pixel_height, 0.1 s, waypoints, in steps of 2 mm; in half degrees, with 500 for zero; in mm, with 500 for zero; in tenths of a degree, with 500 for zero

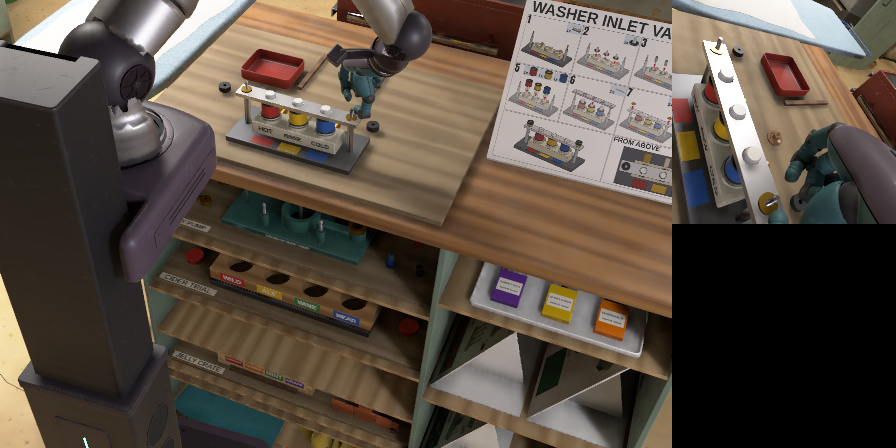R 56 855 1218, -7 100 -2, -38 -1 93, 15, tips 17 26 107, 17 68 108, 7 44 73, -10 40 65, -21 39 58. Base. Camera 1856, 2 68 73, 100 -3 0

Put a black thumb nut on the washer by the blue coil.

R352104504500500500499t500500501i500500500m500500500r500500500l500501501 B501500500
